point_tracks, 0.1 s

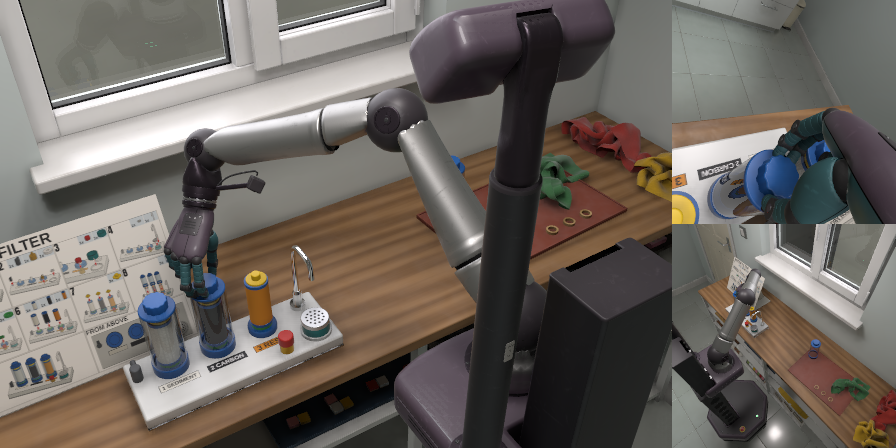R -235 104 1304, 5 79 61, -29 59 -75, 37, tips 15 19 124, 24 71 125, 6 71 125, -10 40 66, -21 39 59. Base. Camera 1868, -4 -79 -61
0: (193.1, 228.5, 1.231)
1: (211.1, 270.9, 1.325)
2: (197.7, 291.5, 1.283)
3: (0.015, 0.019, 0.124)
4: (0.024, 0.071, 0.125)
5: (0.006, 0.071, 0.125)
6: (-0.010, 0.040, 0.066)
7: (-0.021, 0.039, 0.059)
base: (0.000, 0.000, 0.000)

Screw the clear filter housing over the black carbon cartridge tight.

0: (193.3, 228.4, 1.231)
1: (213.0, 275.6, 1.314)
2: (195.2, 286.4, 1.293)
3: (0.017, 0.039, 0.120)
4: (0.022, 0.063, 0.123)
5: (0.006, 0.060, 0.122)
6: (-0.010, 0.040, 0.063)
7: (-0.021, 0.039, 0.056)
